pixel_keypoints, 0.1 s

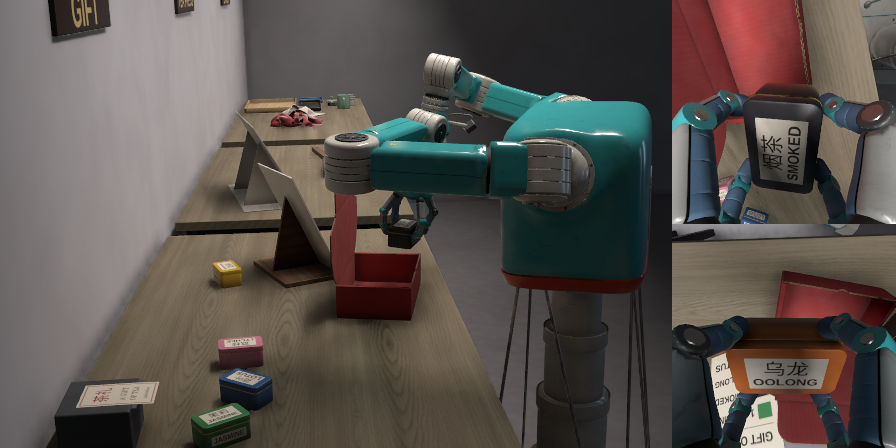R 193 -130 1982, -18 95 24, -70 5 -72, 72, tips 0 -44 123, 43 0 123, 0 41 123, -40 0 123. L 142 11 1813, -16 93 33, 91 1 41, 71, tips 0 43 123, 41 0 123, 0 -41 123, -42 0 123. Base. Camera 665, -3 -97 -26

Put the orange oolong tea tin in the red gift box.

R596334500595412498574412503t500509499i478499496m505482496r514499497 L578424500583506499551506502t499491499i488501498m493517496r521501495 B500500504
